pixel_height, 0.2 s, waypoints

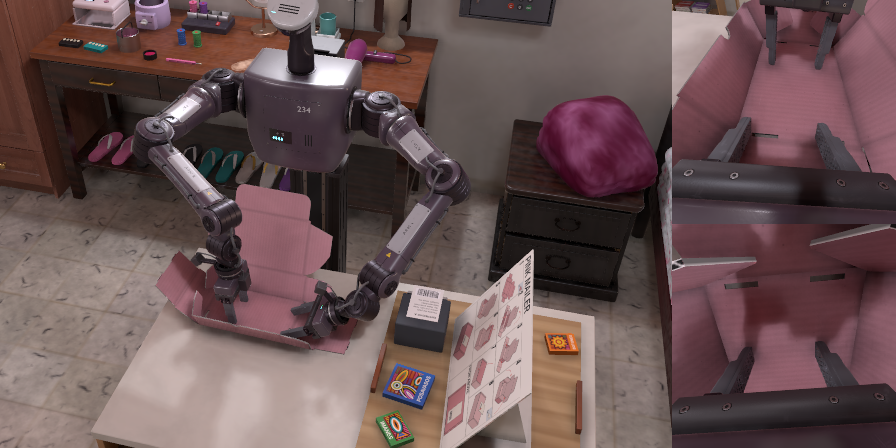R -237 1435 1424, 10 99 -3, 27 0 96, 70. L -99 1433 1373, -83 52 22, 26 0 97, 73. Base. Camera 1450, 1 63 78, 100 -1 0

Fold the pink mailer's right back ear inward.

R237311003500500500499 L297318033506495485471 B500500500
